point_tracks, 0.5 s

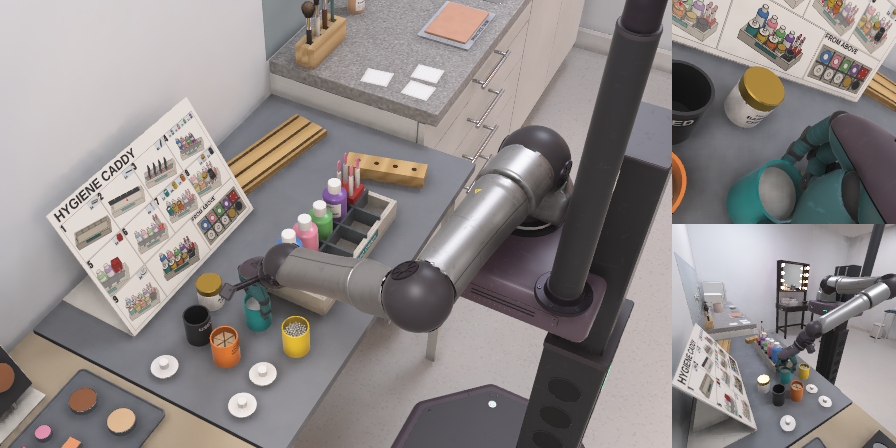R -156 153 1675, 1 71 71, -51 -60 61, 32, tips 15 14 124, 15 78 126, 7 44 74, -10 40 66, -21 39 59. Base. Camera 1357, 0 -71 -71
0: (250.7, 259.7, 1.590)
1: (261.6, 309.9, 1.659)
2: (249.6, 292.2, 1.691)
3: (0.015, 0.014, 0.124)
4: (0.015, 0.078, 0.126)
5: (0.007, 0.044, 0.074)
6: (-0.010, 0.040, 0.066)
7: (-0.021, 0.039, 0.059)
base: (0.000, 0.000, 0.000)

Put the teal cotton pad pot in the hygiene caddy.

0: (251.2, 252.6, 1.578)
1: (260.2, 300.6, 1.651)
2: (252.1, 288.5, 1.673)
3: (0.015, 0.028, 0.122)
4: (0.016, 0.065, 0.123)
5: (0.007, 0.044, 0.068)
6: (-0.010, 0.040, 0.060)
7: (-0.020, 0.039, 0.055)
